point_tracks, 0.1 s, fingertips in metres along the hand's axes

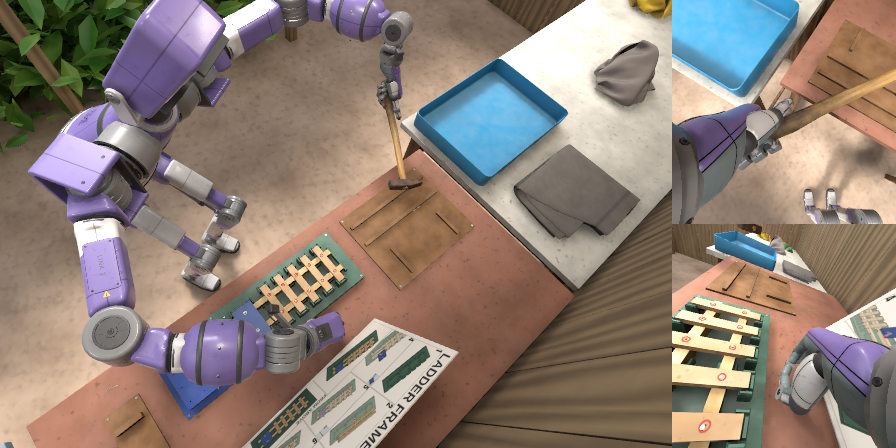R -34 244 938, -14 25 96, 94 -27 21, 0, tips 18 40 106, 19 51 108, 7 44 67, -10 41 60. L 105 -333 1119, -66 62 43, -71 -31 -64, 0, tips 64 -97 79, 22 -38 63, 6 -41 52, -12 -41 47. Base. Camera 1770, 8 -42 -90
0: (326.8, 323.4, 0.823)
1: (317.2, 324.8, 0.936)
2: (325.0, 322.1, 0.940)
3 thumb: (0.018, 0.040, 0.106)
4 index: (0.019, 0.051, 0.108)
5 middle: (0.007, 0.044, 0.067)
6 ring: (-0.010, 0.041, 0.060)
10: (401.5, 76.1, 1.067)
11: (369.0, 106.7, 1.112)
12: (373.5, 110.1, 1.125)
13 thumb: (0.064, -0.097, 0.079)
14 index: (0.022, -0.038, 0.063)
15 middle: (0.006, -0.041, 0.052)
16 ring: (-0.012, -0.041, 0.047)
base: (0.000, 0.000, 0.000)

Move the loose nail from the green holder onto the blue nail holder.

0: (327.1, 323.7, 0.820)
1: (317.4, 325.0, 0.933)
2: (325.2, 322.3, 0.937)
3 thumb: (0.018, 0.042, 0.105)
4 index: (0.020, 0.048, 0.106)
5 middle: (0.007, 0.044, 0.068)
10: (401.3, 75.5, 1.067)
11: (369.0, 106.4, 1.112)
12: (373.5, 109.9, 1.124)
13 thumb: (0.064, -0.095, 0.080)
14 index: (0.022, -0.039, 0.058)
15 middle: (0.005, -0.045, 0.052)
16 ring: (-0.012, -0.042, 0.046)
